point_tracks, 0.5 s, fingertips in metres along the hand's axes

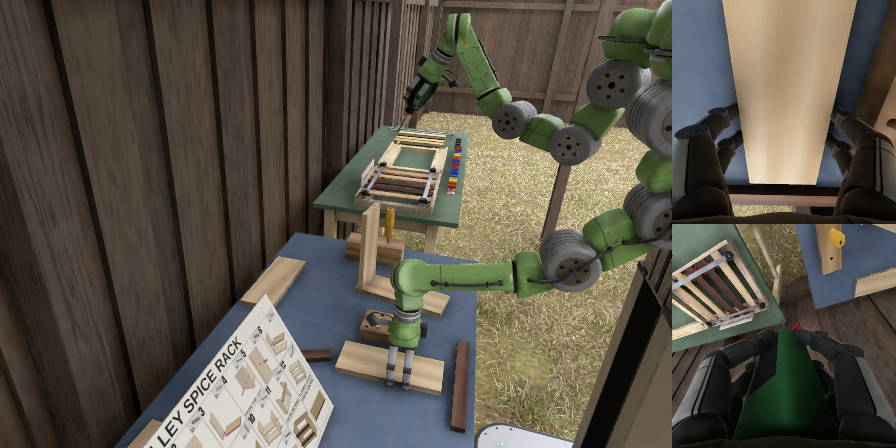R 254 -394 1460, -38 65 66, -61 37 -71, 18, tips 19 -16 145, 18 18 145, -18 18 145, -18 -18 145. L 156 342 1085, -2 90 43, 28 -41 87, 94, tips 18 56 148, 18 -54 147, -18 -54 147, -18 56 147. Base. Camera 790, 3 -90 -43
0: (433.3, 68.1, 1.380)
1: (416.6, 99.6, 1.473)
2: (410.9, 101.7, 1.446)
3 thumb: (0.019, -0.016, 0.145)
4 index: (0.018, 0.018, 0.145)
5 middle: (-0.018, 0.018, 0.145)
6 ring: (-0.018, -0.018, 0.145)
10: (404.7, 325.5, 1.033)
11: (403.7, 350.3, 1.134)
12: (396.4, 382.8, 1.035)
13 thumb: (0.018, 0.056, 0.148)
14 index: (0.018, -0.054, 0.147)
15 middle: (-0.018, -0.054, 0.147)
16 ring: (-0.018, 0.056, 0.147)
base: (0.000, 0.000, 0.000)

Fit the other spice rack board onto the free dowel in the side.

0: (433.2, 67.8, 1.380)
1: (415.5, 99.8, 1.467)
2: (412.0, 101.0, 1.451)
3 thumb: (0.017, 0.012, 0.129)
4 index: (0.019, -0.024, 0.118)
5 middle: (-0.017, -0.024, 0.118)
6 ring: (-0.017, 0.023, 0.120)
10: (405.9, 317.9, 1.026)
11: (403.9, 345.5, 1.121)
12: (397.6, 373.3, 1.035)
13 thumb: (0.018, 0.032, 0.147)
14 index: (0.018, -0.016, 0.144)
15 middle: (-0.018, -0.018, 0.145)
16 ring: (-0.018, 0.017, 0.144)
